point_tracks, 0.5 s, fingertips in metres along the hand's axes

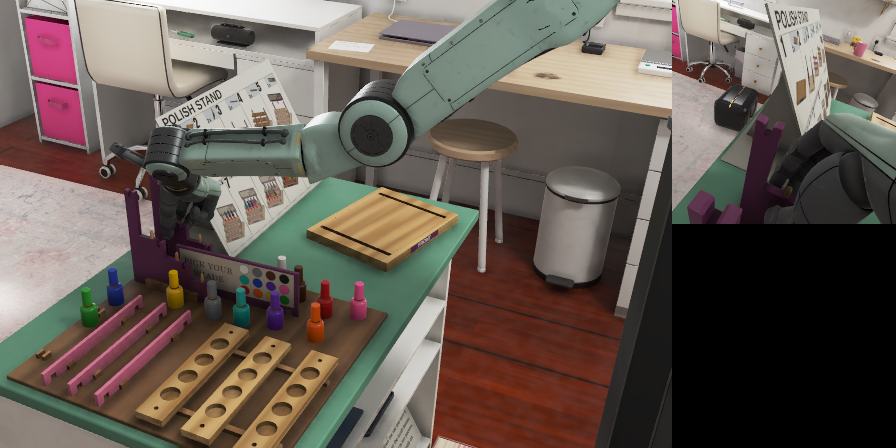R -292 3 1442, -33 75 58, 43 -43 80, 18, tips 20 38 149, 31 75 150, 8 74 150, -13 48 80. Base. Camera 803, 2 -88 -48
0: (189.3, 172.8, 1.373)
1: (168.5, 228.9, 1.427)
2: (180.7, 220.1, 1.457)
3 thumb: (0.020, 0.038, 0.149)
4 index: (0.031, 0.075, 0.150)
5 middle: (0.008, 0.074, 0.150)
6 ring: (-0.013, 0.048, 0.080)
base: (0.000, 0.000, 0.000)

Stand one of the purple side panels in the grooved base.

0: (189.3, 172.7, 1.373)
1: (170.3, 227.6, 1.431)
2: (179.0, 221.2, 1.453)
3 thumb: (0.020, 0.043, 0.149)
4 index: (0.031, 0.070, 0.150)
5 middle: (0.008, 0.069, 0.150)
